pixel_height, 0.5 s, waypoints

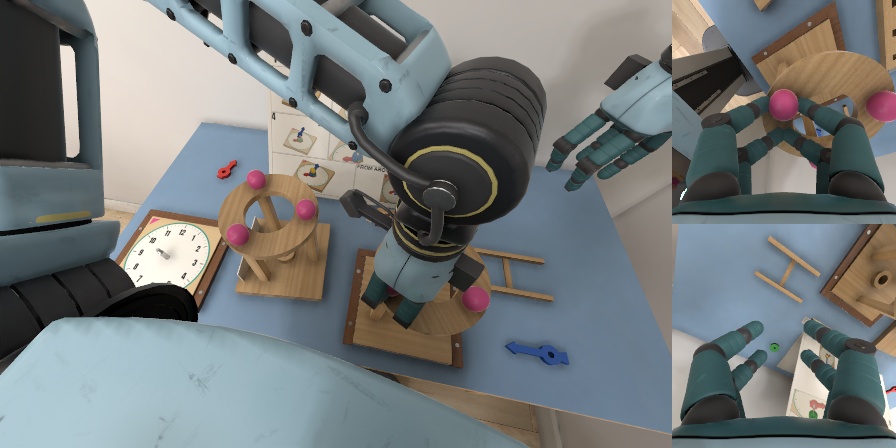R 343 268 258, 0 100 0, -94 0 -34, 40, tips 18 -29 131, 19 28 131, -19 27 130, -19 -28 131. L 84 318 99, 6 100 -6, 66 0 75, 21, tips 18 18 130, 19 -19 131, -19 -5 126, -19 5 126. Head 21 58. Camera 518, 0 85 53, 100 0 0

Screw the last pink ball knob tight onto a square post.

R581167250500500500500t500500500i500500500m500500500r500500500 L388294199500642499485t500475489i500538478m500522486r500478486
